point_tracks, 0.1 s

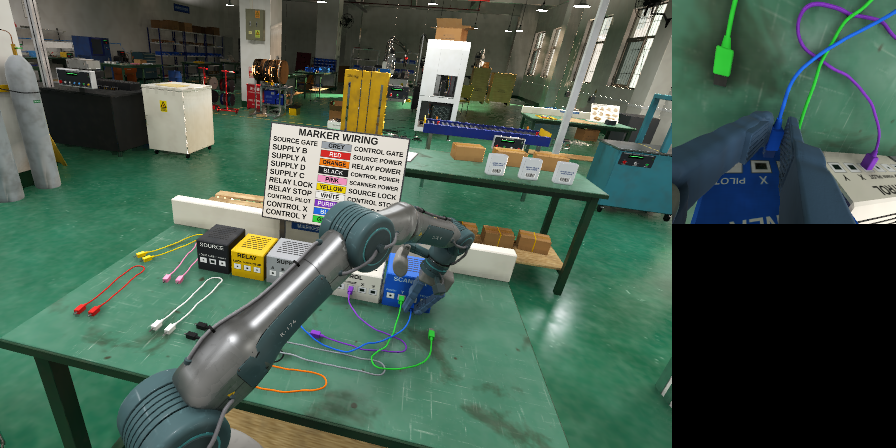R 206 234 1053, -37 82 45, -91 -42 2, 13. Base. Camera 1481, 8 -91 -41
0: (428.4, 274.0, 1.000)
1: (413.4, 308.7, 1.053)
2: (402.6, 303.6, 1.054)
base: (0.000, 0.000, 0.000)

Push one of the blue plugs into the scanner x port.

0: (428.9, 273.3, 1.003)
1: (411.9, 307.0, 1.057)
2: (405.3, 303.9, 1.057)
